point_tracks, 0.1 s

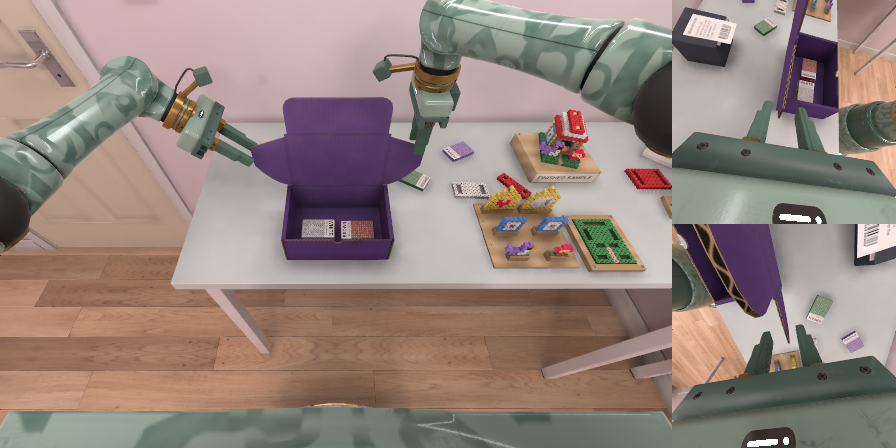R 159 -161 596, 1 57 82, 0 -82 57, 33. L -177 -145 618, 74 38 55, -1 82 -57, 33. Base. Head 0 55. Camera 611, 0 -57 -82
0: (432.0, 82.2, 0.498)
1: (418.6, 149.9, 0.581)
2: (414.4, 131.7, 0.612)
10: (187.7, 117.5, 0.553)
11: (245.2, 160.8, 0.603)
12: (249.6, 142.6, 0.633)
base: (0.000, 0.000, 0.000)
head: (0.001, 0.961)

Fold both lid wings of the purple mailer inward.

0: (429.4, 91.8, 0.511)
1: (416.7, 156.6, 0.595)
2: (412.6, 138.4, 0.625)
10: (195.9, 122.6, 0.561)
11: (251.9, 164.8, 0.612)
12: (256.0, 146.8, 0.642)
